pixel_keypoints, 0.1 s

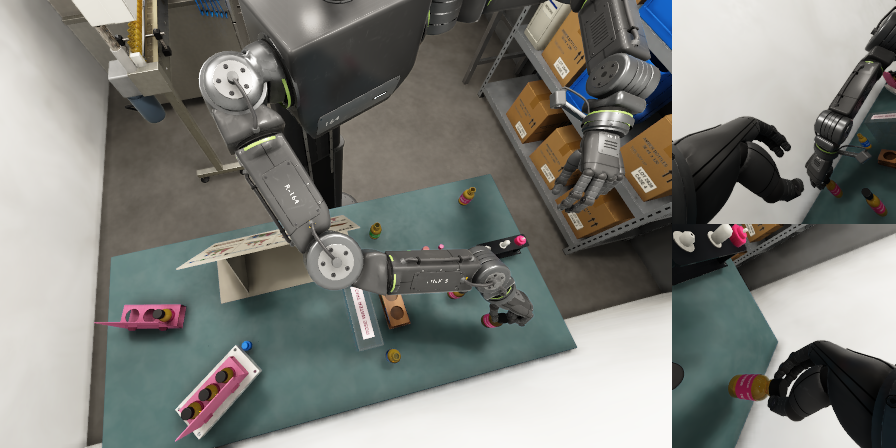R 380 214 688, 3 79 61, 100 -3 0, 18, tips 13 23 104, 20 55 105, 5 54 105, -8 34 50, -18 33 46. L 405 -47 540, -16 72 67, 21 -64 74, 37, tips 13 -15 104, 20 -64 105, 5 -65 105, -8 -33 55, -18 -33 50. Base. Camera 853, -1 -38 -93

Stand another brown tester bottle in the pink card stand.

R664580422641638432652637432t501508498i499495499m500497499r500501498l500501498 L775367500717445504729474496t500500500m500500500r500500500l500500500 B500500500
